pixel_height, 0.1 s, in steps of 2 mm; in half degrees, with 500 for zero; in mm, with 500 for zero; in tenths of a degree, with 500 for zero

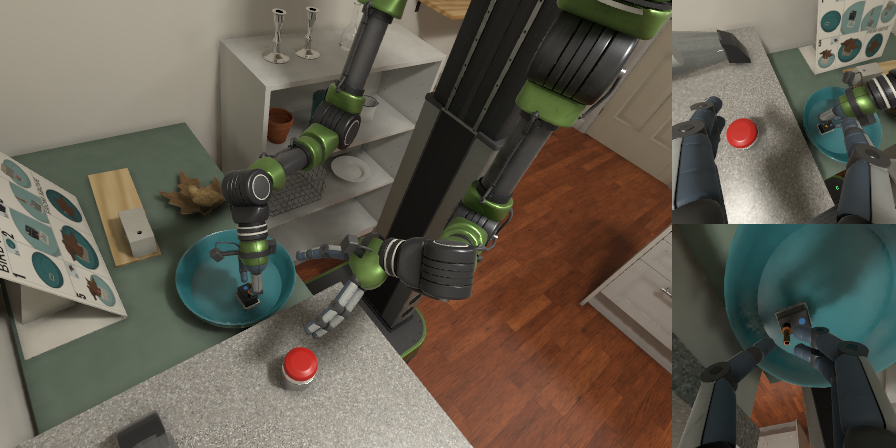R -45 771 522, 0 100 -1, -36 1 93, 20, tips 0 -19 146, 12 19 147, -12 18 147. L 64 571 386, -75 64 -15, -20 0 98, 126, tips 0 75 145, 12 -74 147, -12 -74 147. Base. Camera 1650, 14 72 69, 98 -19 0

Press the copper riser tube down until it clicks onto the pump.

R249274446490500496501t500500500i500501500m500501500 L309289539500500500500 B500500500
